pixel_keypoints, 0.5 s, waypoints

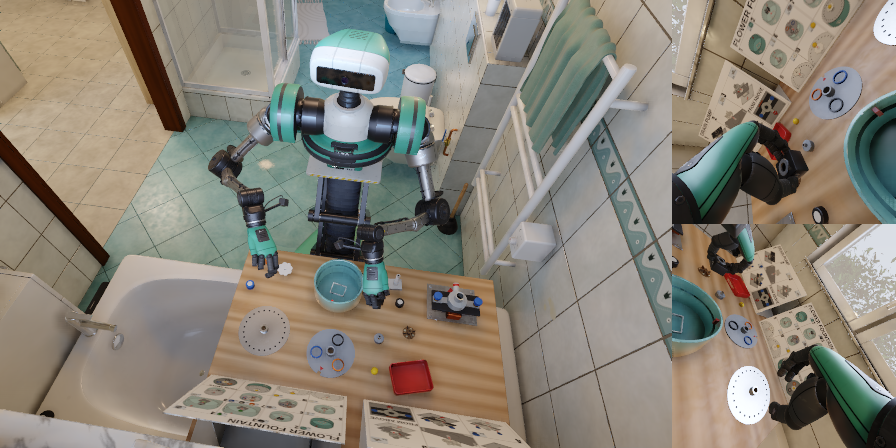R -214 133 1151, -16 81 57, 52 56 -64, 38, tips 15 20 124, 24 73 125, 6 73 125, -10 40 66, -21 39 60. L 127 228 1169, 31 61 73, 17 -79 59, 29, tips 15 -23 124, 23 -67 125, 6 -67 125, -10 -42 56, -22 -42 51. Base. Camera 1220, 3 -59 -81

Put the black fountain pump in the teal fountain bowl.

R432517500427555498433571503t500500500i500500500m500500500r500500500l499500500 L499552559511577549508590557t502479495i499511497m500510496r500500500l501500500 B500500500
